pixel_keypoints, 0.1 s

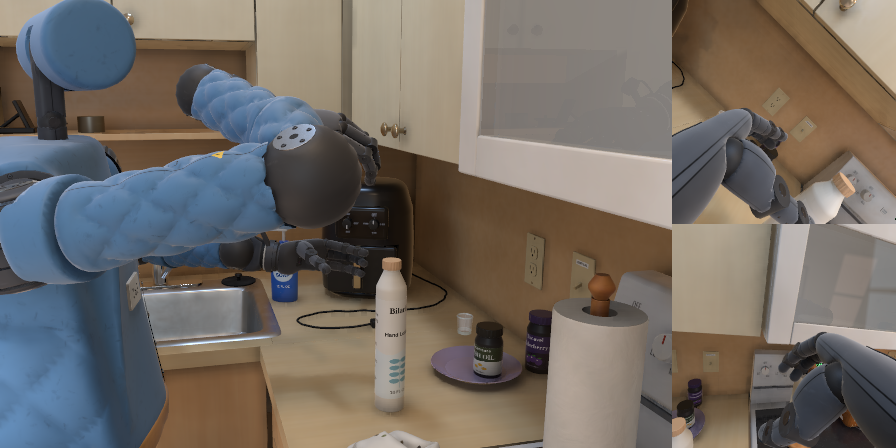R 10 -73 885, 42 69 59, 90 -28 -33, 64, tips 17 6 124, 27 87 125, 6 87 125, -16 88 121. L 15 75 1212, 74 26 -62, -66 15 -73, 94, tips 17 9 123, 29 -101 125, 6 -103 125, -18 -102 121. Camera 570, 0 -98 -20

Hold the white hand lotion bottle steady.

R467328507478447499534417497t500500500i500500500m500500500r500500500 L468555495492593495529576491t500500500i500499500m500500500r500500500
